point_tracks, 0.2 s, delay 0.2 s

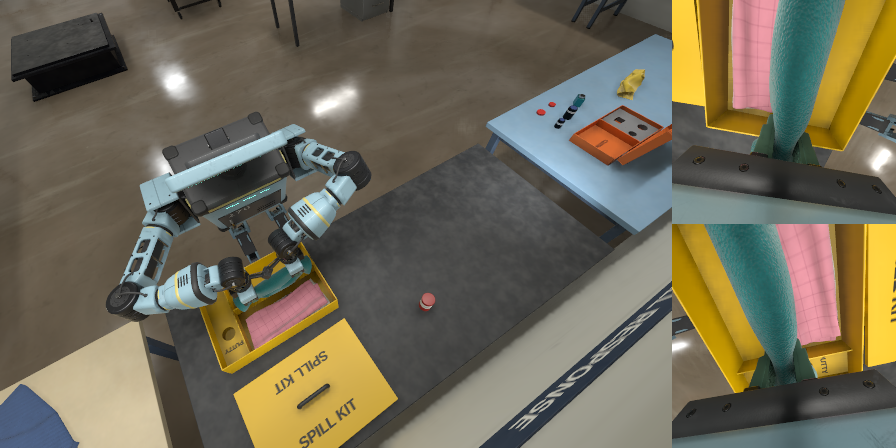R -290 249 1045, 5 53 85, 50 72 -48, 22. L -147 167 1085, 6 53 85, -50 -72 48, 21. Base. Camera 1973, -6 -53 -85
0: (240.5, 282.3, 0.943)
1: (249.4, 289.7, 1.055)
2: (253.8, 299.8, 1.035)
10: (287.7, 254.8, 0.983)
11: (291.8, 264.9, 1.094)
12: (296.8, 273.9, 1.075)
base: (0.000, 0.000, 0.000)

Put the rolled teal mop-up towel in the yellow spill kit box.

0: (238.6, 279.2, 0.949)
1: (247.9, 287.5, 1.060)
2: (251.6, 296.2, 1.042)
10: (285.6, 251.9, 0.990)
11: (290.2, 262.6, 1.101)
12: (294.6, 270.6, 1.083)
